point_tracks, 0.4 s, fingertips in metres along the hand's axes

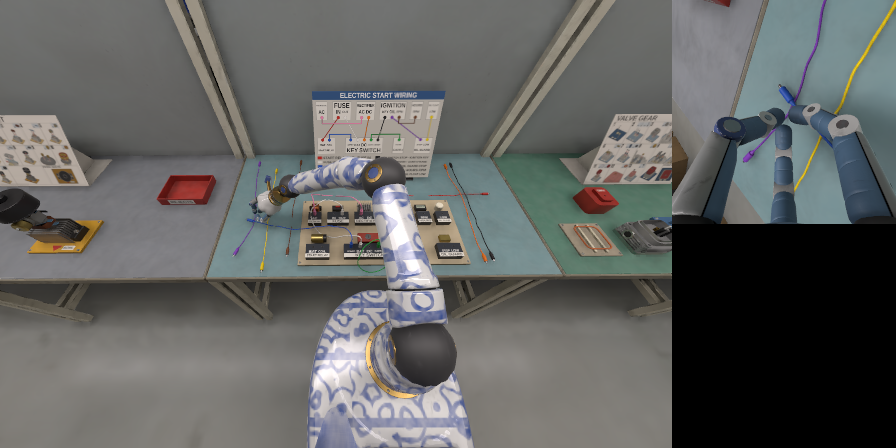R -309 -46 883, -66 29 69, 73 48 49, 8, tips 0 -8 147, 12 7 147, -12 6 146. Base. Head 0 55. Camera 771, 0 -57 -82
0: (270.8, 200.4, 0.800)
1: (253.5, 209.6, 0.876)
2: (259.8, 213.1, 0.890)
3 thumb: (0.000, -0.008, 0.147)
4 index: (0.012, 0.007, 0.147)
5 middle: (-0.012, 0.006, 0.146)
base: (0.000, 0.000, 0.000)
head: (0.000, 0.960)

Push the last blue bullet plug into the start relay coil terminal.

0: (270.4, 204.9, 0.823)
1: (253.6, 213.2, 0.900)
2: (259.5, 216.9, 0.912)
4 index: (0.012, 0.007, 0.146)
